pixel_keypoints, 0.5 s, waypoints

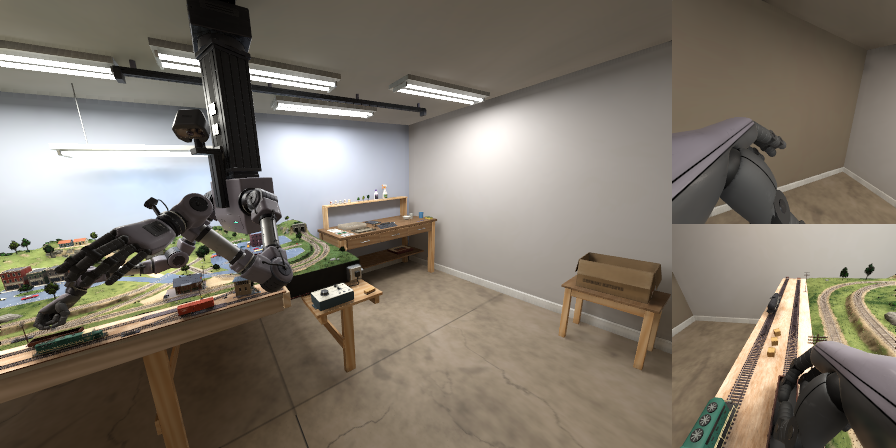R -1124 418 885, 31 89 -32, -93 22 -28, 0, tips 15 40 108, 21 52 109, 5 44 68, -12 41 61, -27 39 55. L -466 87 434, -57 76 -30, -30 14 94, 96, tips 15 12 123, 26 -105 124, 5 -106 125, -16 -106 122, -40 -102 103. Base. Camera 566, -6 -98 -19

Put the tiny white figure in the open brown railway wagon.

R221617502221661502214663502t501502499i500498499m500500501r500499500l500500500 L311496500
